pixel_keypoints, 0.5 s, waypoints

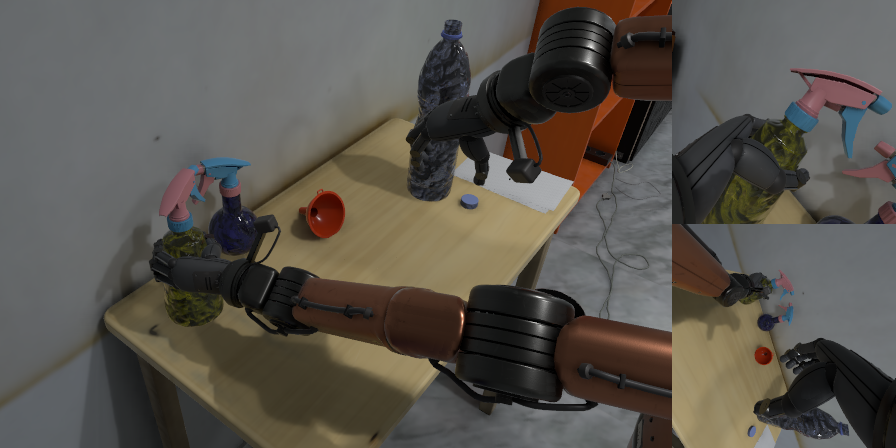R 136 -66 727, 13 54 83, -89 -30 33, 61, tips 13 3 105, 18 75 106, 3 76 105, -11 76 102. L -221 26 876, -39 -45 80, 92 -23 32, 45, tips 14 -11 103, 18 -69 104, 4 -68 104, -10 -75 102. Camera 1421, 3 -77 -63

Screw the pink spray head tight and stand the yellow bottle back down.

R615311501642429502581404499t500500500i500501500m500501500r500501500 L366593504383516510314541497t499526498i500475497m499479501r500486500
